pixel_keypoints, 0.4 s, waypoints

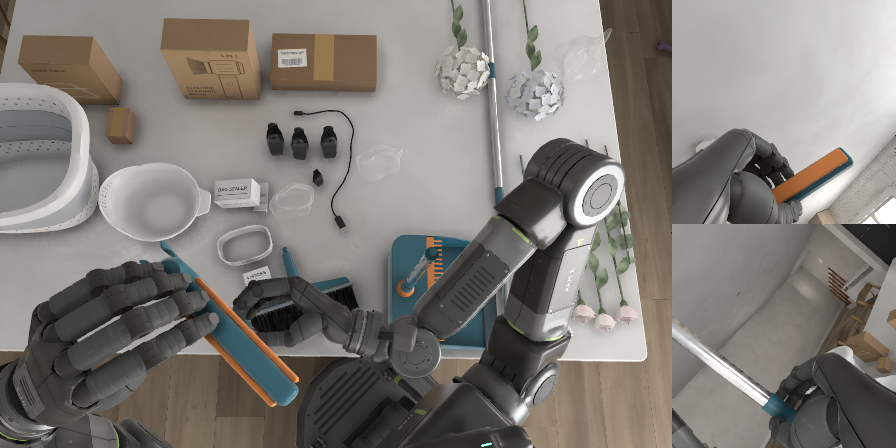R -116 132 708, -92 35 -18, -38 -91 17, 15, tips 16 35 123, 21 65 125, 4 65 125, -13 63 122, -27 62 109. L -98 68 391, 87 -45 21, -11 23 97, 21, tips 15 -27 125, 21 -63 125, 4 -62 125, -12 -64 121, -27 -61 109. Camera 2171, 1 -28 -96

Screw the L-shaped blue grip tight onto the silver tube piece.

R494599500411663502406641498t500517493i499489497m500495498r500499500l500500500 L169701523351654479344652515t499481494i500511496m499503499r500501500l500502500
